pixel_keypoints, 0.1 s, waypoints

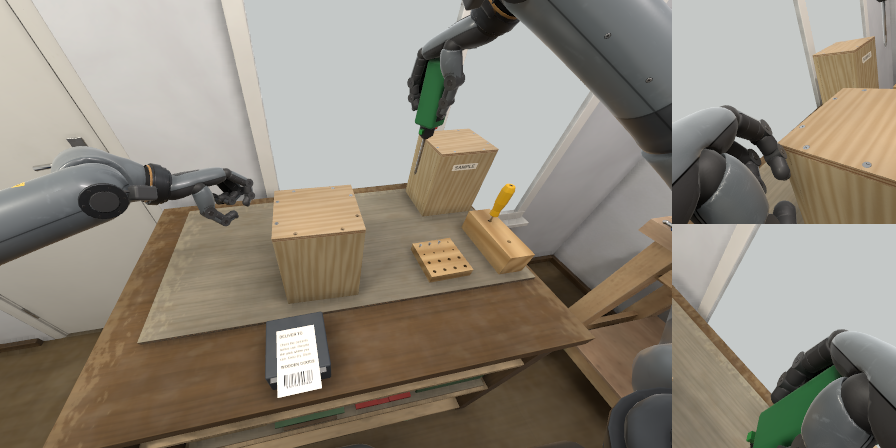R 168 -217 451, -1 72 69, -42 -63 65, 35, tips 8 20 123, 26 69 124, 6 74 124, -15 75 121. L -191 -26 501, 46 62 63, -41 78 -47, 8, tips 17 -30 107, 25 -64 109, 6 -44 75, -13 -40 66. Base. Head -8 43. Camera 575, 0 -73 -68

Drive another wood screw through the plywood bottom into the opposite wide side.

R645199508626328519610318496t510548480i498475490m500485495r501492499 L356413499401489496410470502t500501501i500500500m500500500r500500499 B500500500 E500499
